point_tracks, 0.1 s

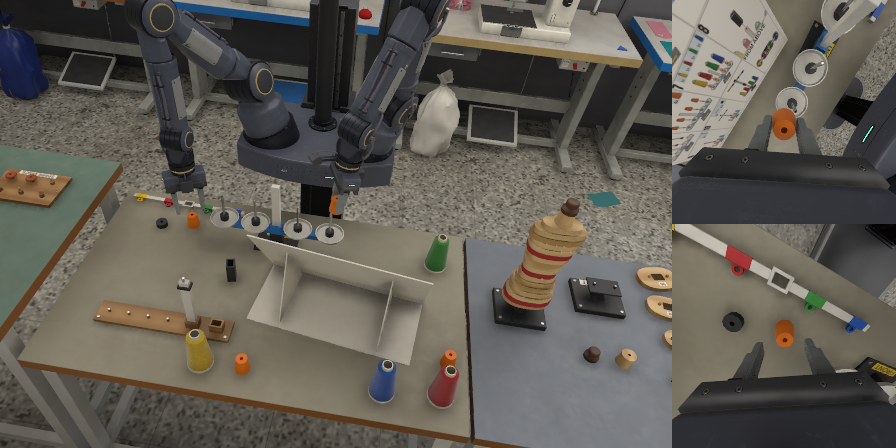R -419 -48 1484, -1 80 61, 93 -22 30, 58. L 4 -54 1333, -19 72 66, -23 -69 68, 34. Base. Camera 1099, 6 -71 -70
0: (182.2, 170.4, 1.411)
1: (175.2, 209.0, 1.472)
2: (202.8, 203.4, 1.496)
10: (346.1, 165.0, 1.253)
11: (334.1, 195.2, 1.351)
12: (339.0, 209.1, 1.314)
base: (0.000, 0.000, 0.000)

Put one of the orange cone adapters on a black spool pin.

0: (182.2, 170.4, 1.411)
1: (175.3, 209.0, 1.472)
2: (202.8, 203.4, 1.496)
10: (330.0, 155.1, 1.245)
11: (320.6, 186.7, 1.342)
12: (321.6, 197.9, 1.311)
